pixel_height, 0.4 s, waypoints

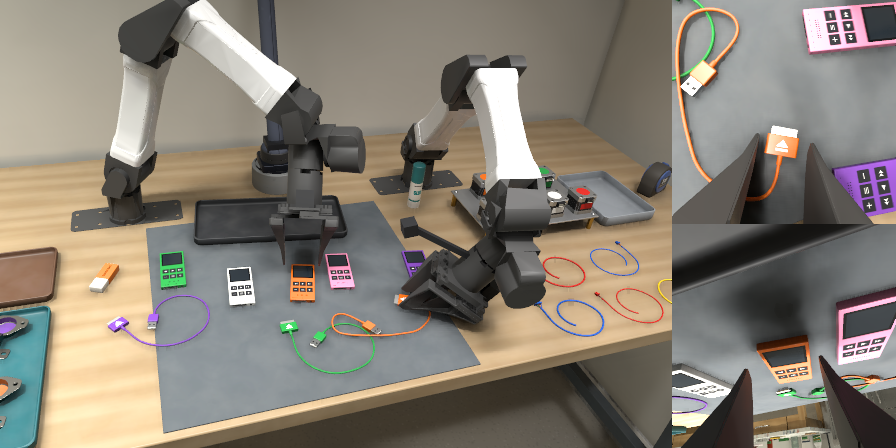R -20 615 773, 1 82 -57, 100 1 4, 56. L 154 626 706, -51 86 9, 19 2 98, 40. Camera 642, 4 57 82, 100 -6 0

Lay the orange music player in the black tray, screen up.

R302263015500500499500 L406295014500500500499
